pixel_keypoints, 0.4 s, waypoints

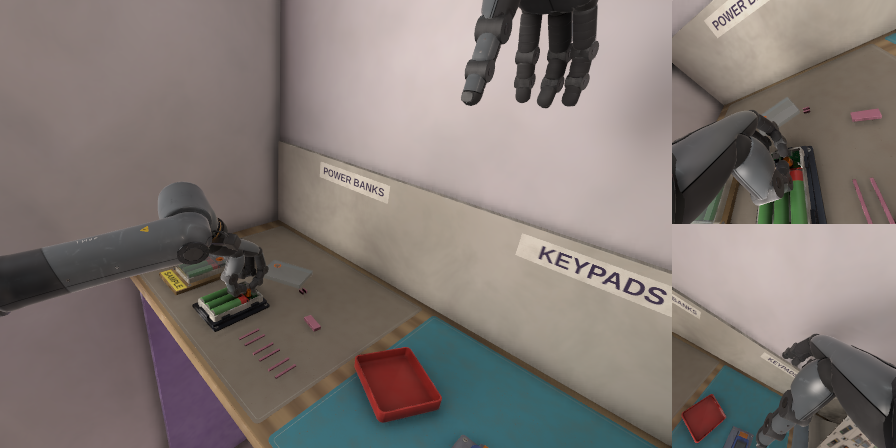R 166 -129 347, -7 91 42, 79 -21 58, 96, tips 17 -13 122, 29 106 124, 6 107 125, -18 107 121. L -175 131 711, 2 95 33, -43 30 -85, 0, tips 16 -35 108, 25 -55 109, 6 -44 68, -13 -41 60. Camera 457, 7 -91 -42

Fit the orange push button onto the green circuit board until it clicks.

R708106501 L405515499407604497415594504t500505500i500494500m500500500r500500500
